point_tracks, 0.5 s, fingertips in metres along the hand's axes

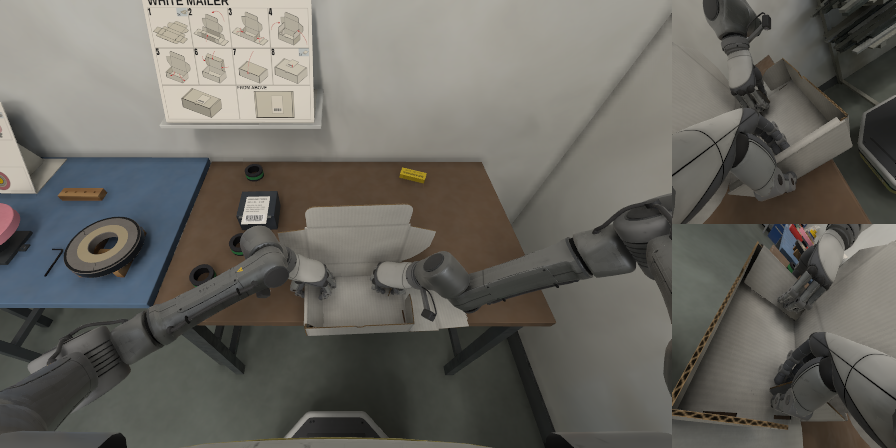R 142 183 824, 10 46 88, -93 -27 24, 13, tips 15 31 135, 25 60 133, 6 60 134, -11 64 130. L -66 189 790, -7 63 78, -99 2 -10, 34, tips 15 -30 132, 24 -77 134, 7 -82 134, -11 -80 131. Base. Head 0 52. Camera 779, 0 -62 -78
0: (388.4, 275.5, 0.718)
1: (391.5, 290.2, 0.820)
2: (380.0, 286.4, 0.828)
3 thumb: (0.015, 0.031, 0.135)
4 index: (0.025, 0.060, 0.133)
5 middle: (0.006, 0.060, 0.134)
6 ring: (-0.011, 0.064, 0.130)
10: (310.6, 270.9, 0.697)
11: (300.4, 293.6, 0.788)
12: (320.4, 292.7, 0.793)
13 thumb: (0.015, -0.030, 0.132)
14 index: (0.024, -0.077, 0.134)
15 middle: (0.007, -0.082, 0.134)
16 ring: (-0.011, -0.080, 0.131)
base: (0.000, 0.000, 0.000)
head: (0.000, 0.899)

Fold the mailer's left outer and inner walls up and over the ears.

0: (393.1, 272.6, 0.713)
1: (401.9, 290.9, 0.810)
2: (375.6, 282.7, 0.826)
3 thumb: (0.013, 0.014, 0.134)
4 index: (0.024, 0.087, 0.135)
5 middle: (0.007, 0.086, 0.135)
6 ring: (-0.011, 0.086, 0.131)
10: (308.5, 273.6, 0.708)
11: (304.9, 295.5, 0.801)
12: (312.3, 295.1, 0.803)
13 thumb: (0.014, -0.050, 0.127)
14 index: (0.023, -0.058, 0.131)
15 middle: (0.006, -0.071, 0.133)
16 ring: (-0.011, -0.075, 0.130)
head: (-0.001, 0.899)
